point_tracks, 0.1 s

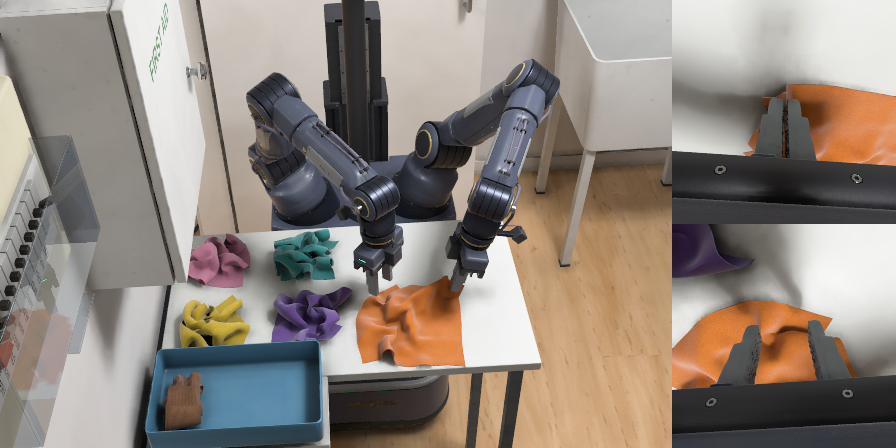R 91 119 1734, 7 75 66, 58 -57 58, 40. L 244 121 1727, -20 74 64, 3 66 -75, 2. Base. Camera 2169, -5 -75 -66
0: (377.3, 237.7, 1.655)
1: (371.3, 290.0, 1.716)
2: (387.5, 272.2, 1.751)
10: (472.8, 239.7, 1.650)
11: (455.7, 286.5, 1.719)
12: (454.2, 278.7, 1.736)
base: (0.000, 0.000, 0.000)

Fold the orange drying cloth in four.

0: (379.8, 237.1, 1.658)
1: (371.4, 288.4, 1.722)
2: (390.9, 272.5, 1.753)
10: (472.8, 239.6, 1.650)
11: (455.6, 286.1, 1.720)
12: (454.3, 279.1, 1.735)
